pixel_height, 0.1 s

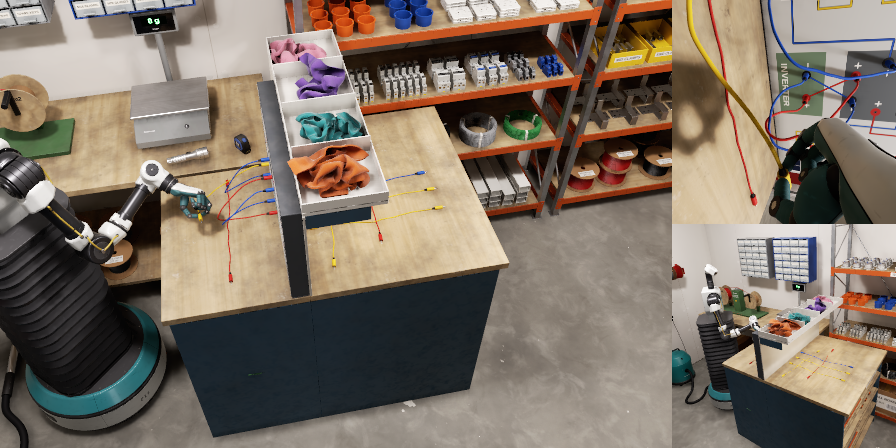R -507 1581 1499, 29 67 -68, 93 -5 36, 1, tips 18 35 107, 18 58 108, 7 43 64, -10 41 56, -22 41 51. Base. Camera 1691, -2 73 68, 100 3 0

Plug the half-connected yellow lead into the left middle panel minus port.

R205201136499469501499t503522485i505479485m500501499r500502499l500500500 B500500500
